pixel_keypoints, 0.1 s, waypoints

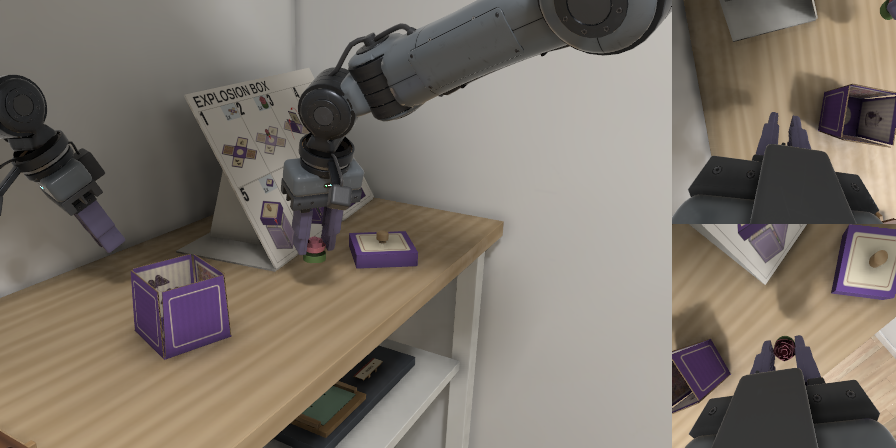R -30 22 897, -13 80 59, 92 -13 38, 31. L -307 17 872, 37 73 57, 62 26 -74, 18. Base. Camera 410, 0 -94 -33

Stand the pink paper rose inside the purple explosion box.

R450372450424496453457488454 L218413500 B500500500
